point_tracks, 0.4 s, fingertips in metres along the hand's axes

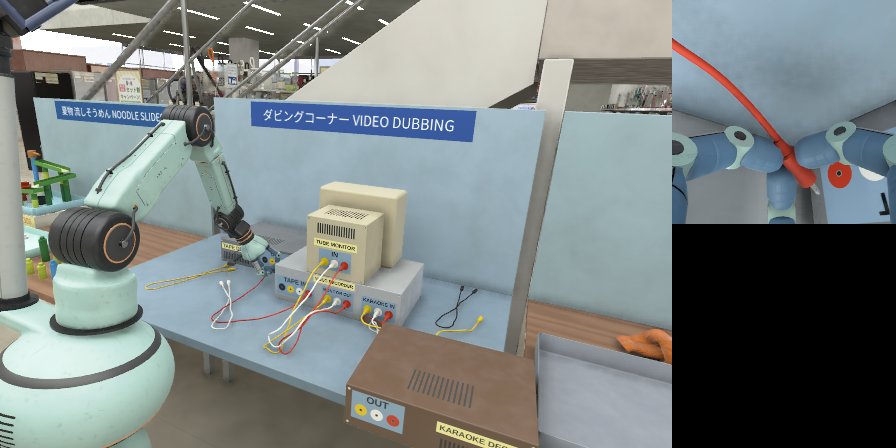R -223 166 1400, 48 76 44, 17 -57 81, 7, tips 0 -9 131, 13 9 131, -9 3 130. Base. Camera 622, 4 -96 -29
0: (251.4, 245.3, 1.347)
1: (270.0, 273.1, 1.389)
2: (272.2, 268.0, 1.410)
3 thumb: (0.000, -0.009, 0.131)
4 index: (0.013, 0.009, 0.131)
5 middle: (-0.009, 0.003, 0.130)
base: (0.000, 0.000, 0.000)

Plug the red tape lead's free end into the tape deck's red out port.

0: (253.0, 247.4, 1.362)
1: (272.0, 274.4, 1.403)
2: (273.7, 270.7, 1.420)
3 thumb: (0.000, -0.004, 0.128)
4 index: (0.002, 0.001, 0.124)
5 middle: (0.000, 0.000, 0.124)
